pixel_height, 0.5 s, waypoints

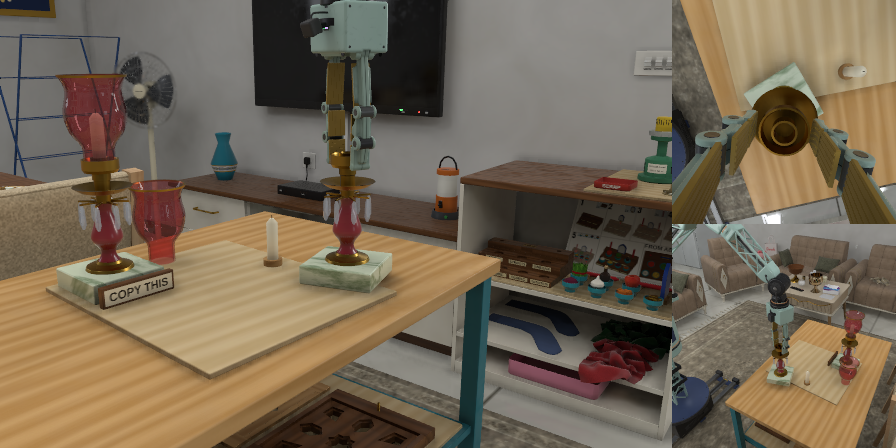R 20 156 1069, 0 100 0, -48 0 88, 68. Base. Camera 390, 0 26 97, 100 0 0

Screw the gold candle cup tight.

R347151234500409500500 B500500500
